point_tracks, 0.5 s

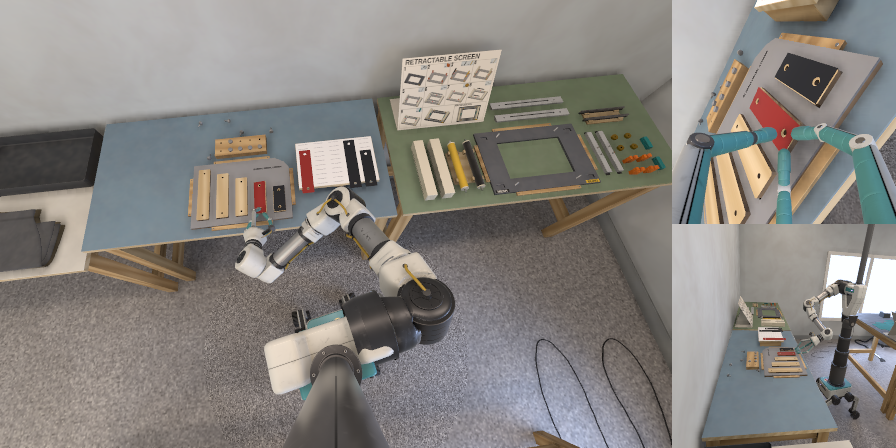R -310 -43 1187, -10 -58 81, 7 81 59, 20, tips 0 -16 200, 14 8 200, -14 8 199. Base. Camera 1137, 0 -36 -93
0: (255.4, 230.1, 1.089)
1: (257.8, 208.3, 1.175)
2: (259.9, 216.4, 1.198)
3: (0.000, -0.016, 0.200)
4: (0.014, 0.008, 0.200)
5: (-0.014, 0.008, 0.199)
base: (0.000, 0.000, 0.000)

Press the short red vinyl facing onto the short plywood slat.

0: (255.7, 211.6, 1.127)
1: (258.1, 192.2, 1.214)
2: (260.1, 200.5, 1.236)
5: (-0.014, 0.009, 0.199)
